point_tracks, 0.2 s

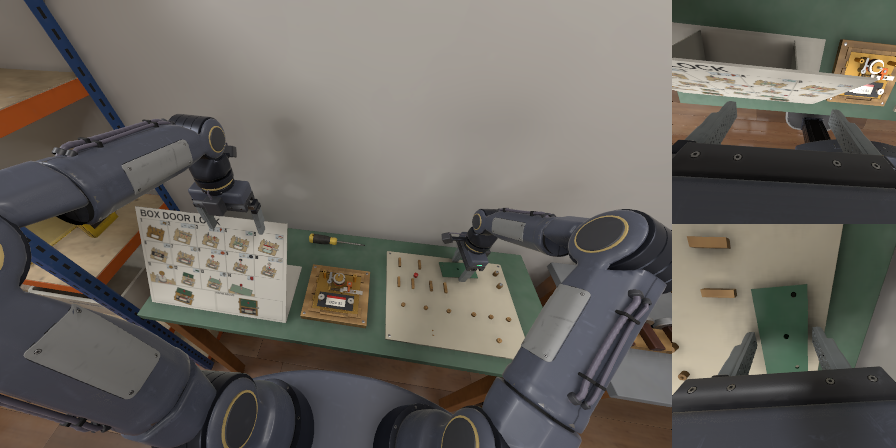R 402 144 813, 0 67 74, 4 -74 67, 66. L -234 4 586, 0 67 74, 99 11 -10, 110. Base. Camera 1590, 0 -67 -74
0: (473.8, 245.1, 0.724)
1: (462.5, 279.1, 0.785)
2: (454.9, 256.3, 0.842)
10: (217.5, 184.3, 0.497)
11: (262.0, 227.6, 0.580)
12: (209.2, 221.6, 0.593)
base: (0.000, 0.000, 0.000)

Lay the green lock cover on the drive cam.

0: (473.8, 245.2, 0.724)
1: (461.5, 276.3, 0.791)
2: (455.7, 258.9, 0.835)
10: (217.5, 184.3, 0.497)
11: (262.1, 227.5, 0.580)
12: (209.3, 221.6, 0.593)
